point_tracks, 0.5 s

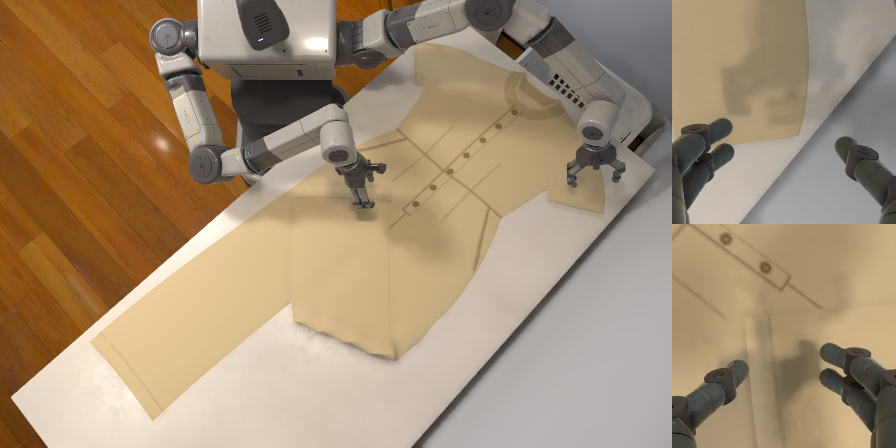R 88 -90 1344, 36 40 84, -13 92 -38, 57, tips 0 -38 145, 12 37 146, -12 37 146. L 702 -122 1367, 36 50 79, 91 -1 -42, 83, tips 0 51 146, 12 -50 147, -12 -49 147. Camera 1351, 0 -31 -95
0: (353.0, 167.3, 1.243)
1: (369.4, 176.6, 1.358)
2: (366.3, 202.4, 1.329)
3: (0.000, -0.038, 0.145)
4: (0.012, 0.037, 0.146)
5: (-0.012, 0.037, 0.146)
10: (595.1, 151.0, 1.272)
11: (614.9, 177.2, 1.345)
12: (572.2, 178.9, 1.388)
13: (0.000, 0.051, 0.146)
14: (0.012, -0.050, 0.147)
15: (-0.012, -0.049, 0.147)

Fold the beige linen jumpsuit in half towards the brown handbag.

0: (352.2, 170.6, 1.270)
1: (368.5, 179.8, 1.385)
2: (365.4, 205.2, 1.355)
10: (589.4, 155.1, 1.300)
11: (609.4, 180.9, 1.372)
12: (567.5, 182.7, 1.415)
